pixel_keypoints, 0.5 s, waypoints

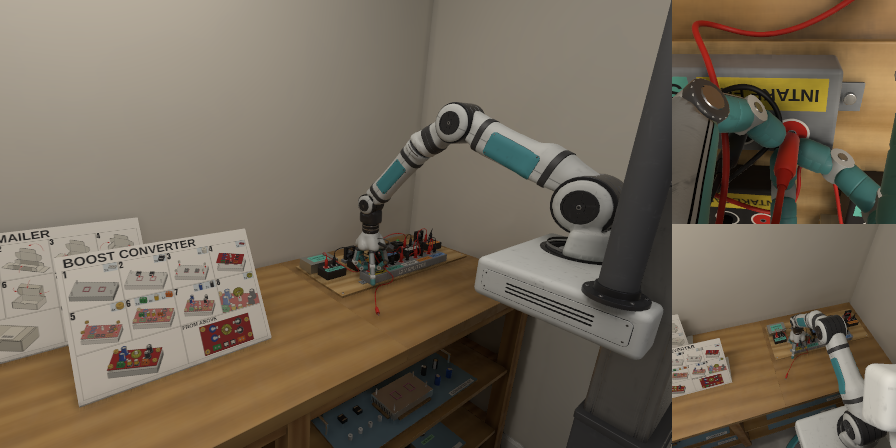R 123 166 1329, 2 94 34, -95 -9 29, 10, tips 0 -13 131, 101 -33 139, 8 12 131, -7 10 131, -101 -33 139. Base. Camera 570, 4 -96 -28

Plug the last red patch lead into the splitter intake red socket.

R533516495538563494527561496t500495502i512497490m504503502r497505502l484495487 B500500500
